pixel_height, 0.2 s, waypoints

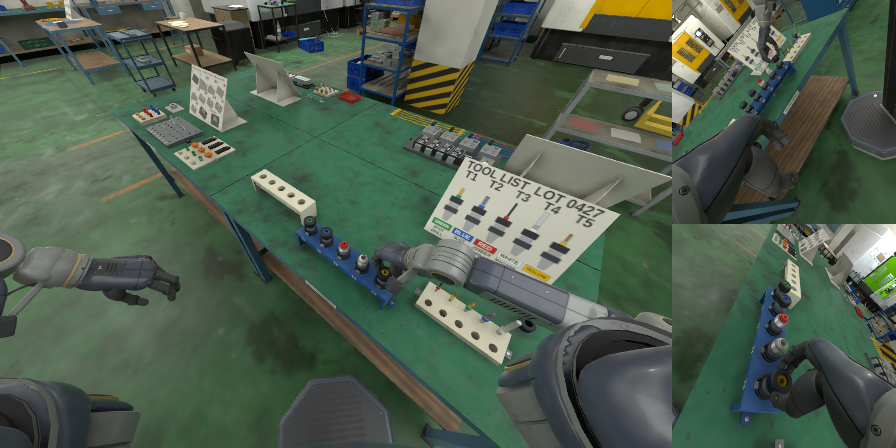R 138 567 300, 0 100 0, -51 0 86, 34, tips 15 24 124, 24 72 125, 6 73 125, -10 43 56, -22 42 51. L -399 488 196, 0 100 0, -94 0 -34, 40, tips 15 -19 124, 24 -74 125, 7 -74 125, -10 -40 66, -21 -39 60. Base. Camera 713, 0 76 64, 100 0 0

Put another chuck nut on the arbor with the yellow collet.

R384271145500552500485t503527491i498486496m500488496r500500500l501499501 L156297225500500500501t500500500i500500500m500500500r500500500l500500500 B500500500
